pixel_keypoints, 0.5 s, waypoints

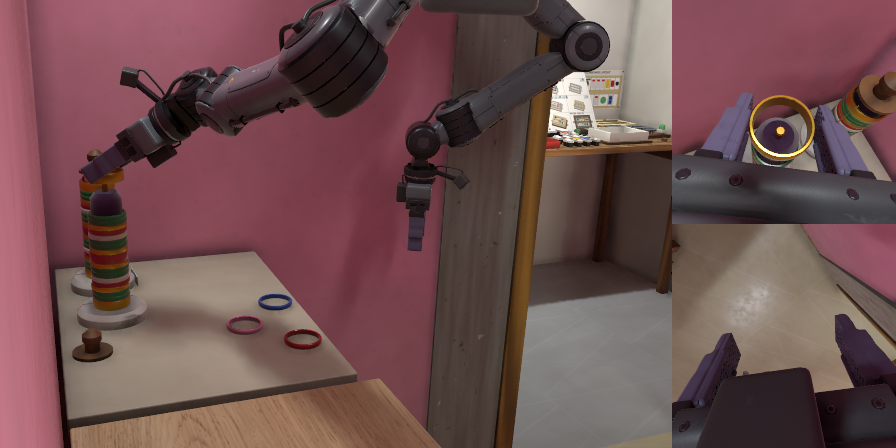R 170 28 1589, -3 96 29, 16 -28 95, 94. L -366 -88 1177, -83 49 27, 15 -28 95, 57. Base. Camera 519, 3 -96 -29

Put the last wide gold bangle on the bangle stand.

R582436500 L326403513279452511259469515 B500500500
